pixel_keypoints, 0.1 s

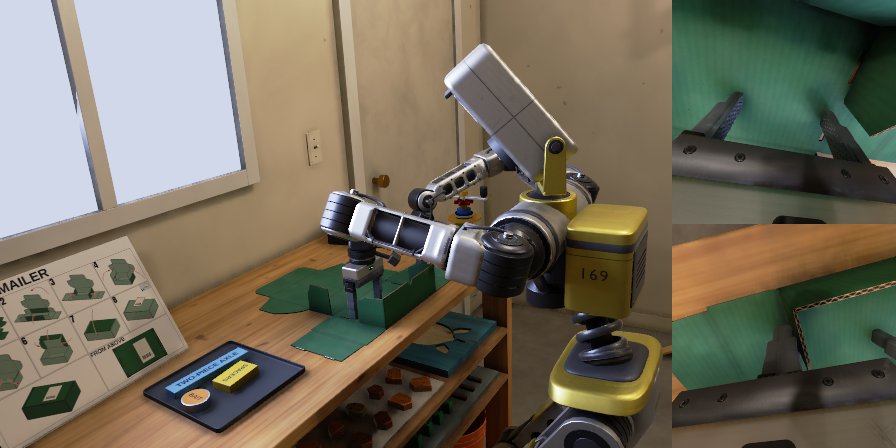R 230 143 1516, 1 99 15, -62 13 -78, 0. L 76 205 1415, 9 95 29, -61 28 -74, 94. Base. Camera 622, -10 -95 -29

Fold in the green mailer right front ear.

R578519489581584487577587487 L526566504516647502543617506 B500500500
